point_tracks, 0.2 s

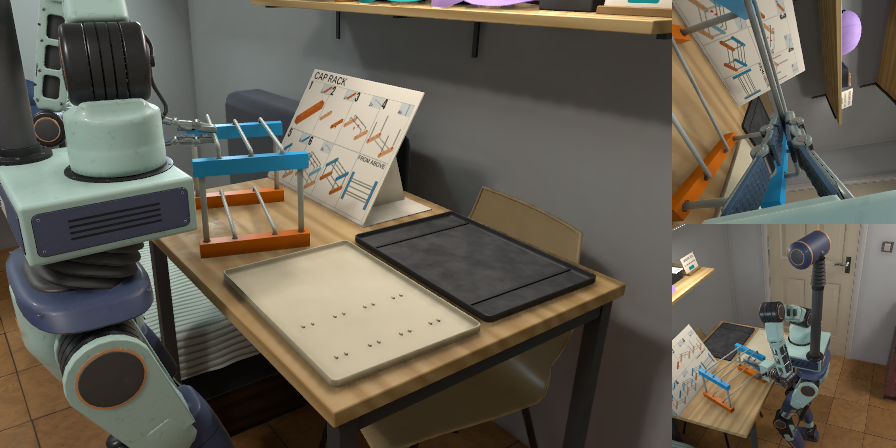R -254 -177 1189, 97 1 24, 9 -93 -35, 6. Base. Camera 498, 0 -93 -37
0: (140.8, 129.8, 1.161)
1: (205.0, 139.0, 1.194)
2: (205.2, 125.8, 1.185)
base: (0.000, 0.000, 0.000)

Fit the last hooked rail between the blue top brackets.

0: (141.2, 132.4, 1.163)
1: (205.2, 140.5, 1.195)
2: (205.4, 130.4, 1.188)
